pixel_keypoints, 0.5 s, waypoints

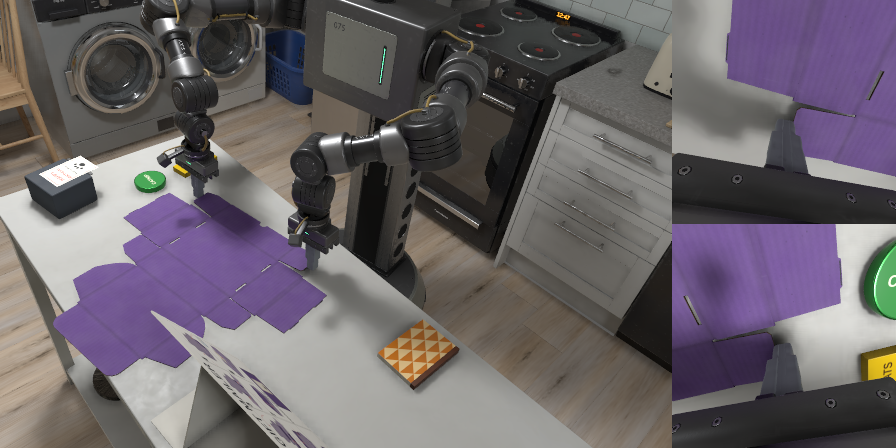R -359 -83 1435, -12 73 67, -78 -49 40, 0. L -54 91 1268, -4 78 62, -79 -41 46, 0. Camera 918, 8 -76 -65

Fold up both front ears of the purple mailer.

R357391503364453500358445503 L481499496475555498481561498
